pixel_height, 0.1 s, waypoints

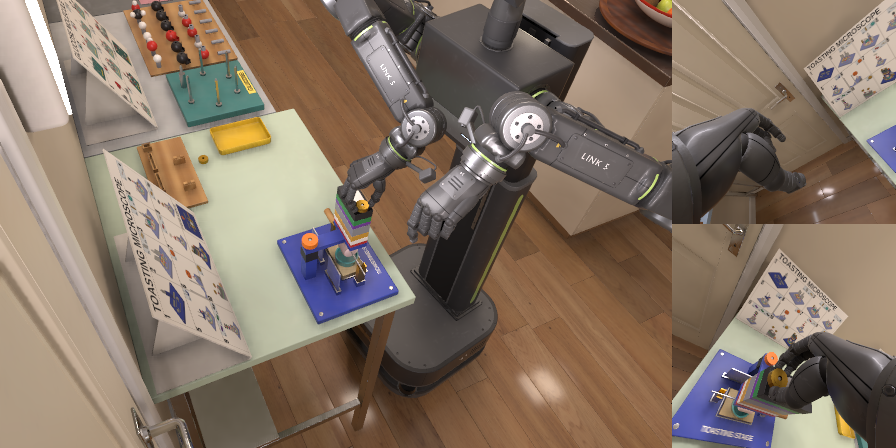R 104 799 729, 0 100 0, -98 0 -19, 20, tips 12 22 104, 20 56 105, 5 55 105, -9 35 47, -18 35 43. L 182 626 528, 0 100 0, 84 0 55, 33, tips 13 -8 105, 12 -70 105, 5 -37 62, -9 -34 56, -18 -33 50. Base. Camera 1046, 5 76 64, 100 -6 0

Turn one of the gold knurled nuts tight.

R361203248500436500505t500497500i499503500m500503500r501499501l501498502 L429227420500500500499t500500500i500500500m500500500r500500500l501500499 B500500500
